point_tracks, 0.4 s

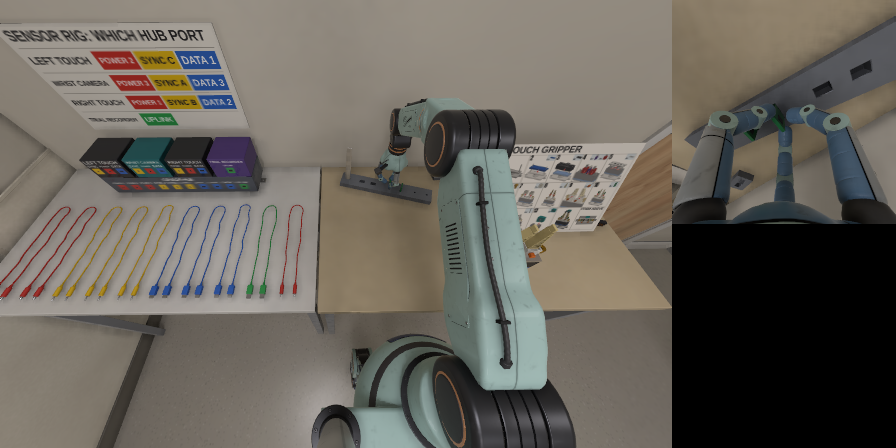R 202 -165 877, 0 54 84, -25 -82 52, 19, tips 0 -20 146, 10 6 144, -17 12 146. Base. Head 0 58. Camera 705, 0 -53 -85
0: (393.9, 156.0, 0.776)
1: (389.1, 184.1, 0.867)
2: (385.4, 176.9, 0.887)
3: (0.000, -0.020, 0.146)
4: (0.010, 0.006, 0.144)
5: (-0.017, 0.012, 0.146)
base: (0.000, 0.000, 0.000)
head: (-0.002, 1.012)

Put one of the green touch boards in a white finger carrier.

0: (395.4, 150.5, 0.757)
1: (389.6, 178.3, 0.852)
2: (387.3, 173.8, 0.864)
3: (0.000, -0.015, 0.144)
4: (0.010, 0.005, 0.143)
5: (-0.011, 0.006, 0.143)
